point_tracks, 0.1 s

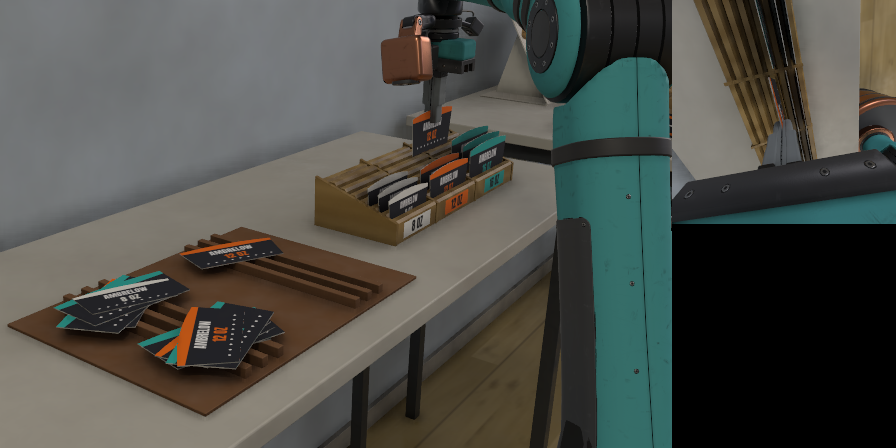R 154 -174 1307, -3 94 34, 82 21 -53, 0. Camera 430, 2 -94 -34
0: (436.8, 36.9, 1.266)
1: (426.2, 112.7, 1.313)
2: (437.3, 114.5, 1.302)

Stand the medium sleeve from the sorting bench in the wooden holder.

0: (436.9, 46.5, 1.271)
1: (426.3, 121.7, 1.318)
2: (437.4, 123.6, 1.307)
